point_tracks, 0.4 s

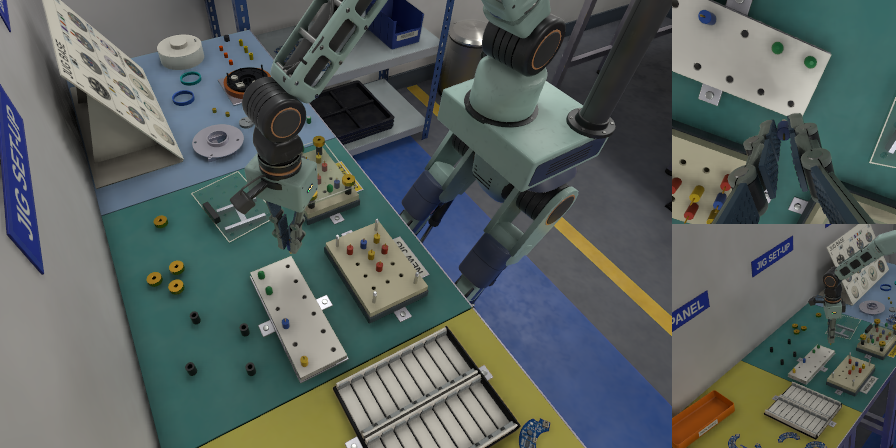R -84 28 829, 0 64 77, -91 -32 27, 11. Base. Camera 756, 0 -64 -77
0: (283.0, 192.4, 0.737)
1: (296.3, 241.8, 0.825)
2: (280.9, 235.9, 0.833)
base: (0.000, 0.000, 0.000)

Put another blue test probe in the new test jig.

0: (338.8, 192.9, 0.717)
1: (343.4, 242.1, 0.806)
2: (333.1, 238.3, 0.811)
